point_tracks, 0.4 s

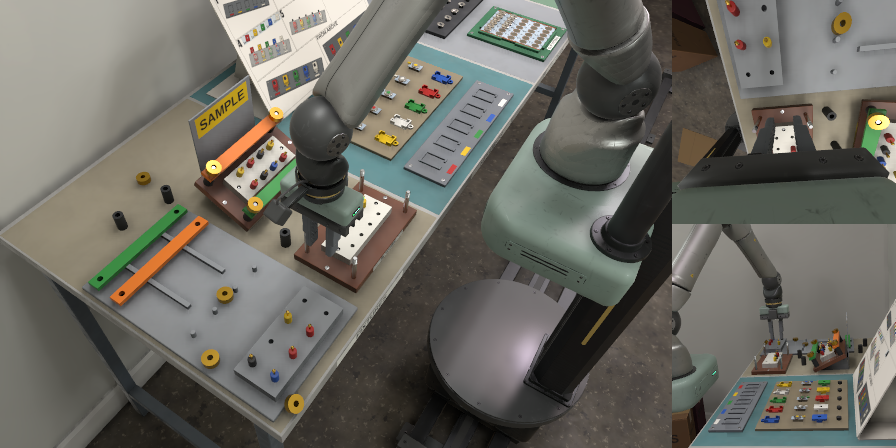R -22 27 845, -2 64 77, -83 -43 34, 26. Base. Camera 755, 2 -64 -77
0: (320.5, 186.4, 0.753)
1: (333.2, 247.7, 0.837)
2: (308.4, 234.3, 0.853)
base: (0.000, 0.000, 0.000)

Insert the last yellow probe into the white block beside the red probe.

0: (285.0, 242.4, 0.703)
1: (302.1, 301.7, 0.787)
2: (276.3, 286.4, 0.803)
